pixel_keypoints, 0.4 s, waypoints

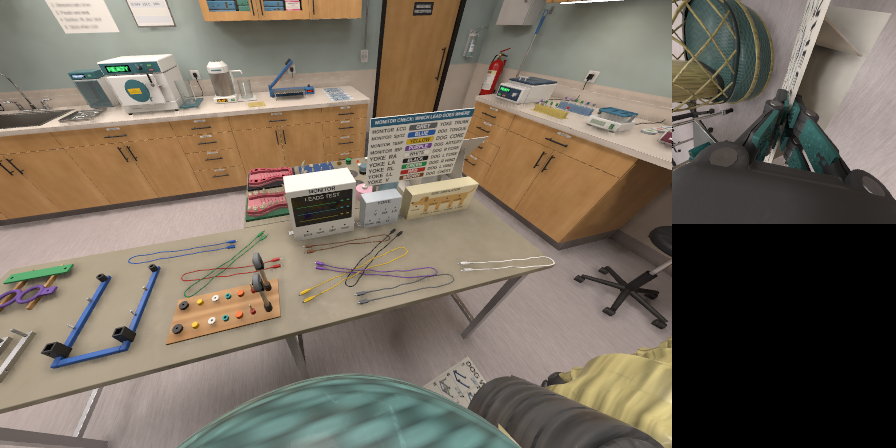R 592 678 785, -49 75 44, 81 20 56, 3. Base. Head -16 42. Camera 1516, -2 -74 -67

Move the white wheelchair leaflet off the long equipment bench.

R675779621648797618649795610 B500500500 E501500
